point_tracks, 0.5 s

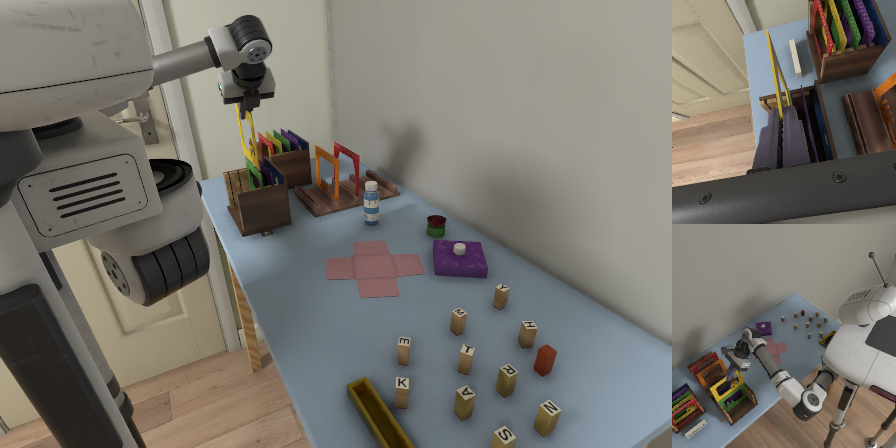R -216 -264 926, -26 35 90, 90 -25 36, 2. Base. Camera 491, -5 -87 -48
0: (246.7, 77.2, 0.818)
1: (239.3, 112.5, 0.923)
2: (248.4, 111.1, 0.930)
base: (0.000, 0.000, 0.000)

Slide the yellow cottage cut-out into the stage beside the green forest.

0: (238.1, 95.0, 0.827)
1: (231.8, 128.1, 0.931)
2: (240.4, 126.7, 0.938)
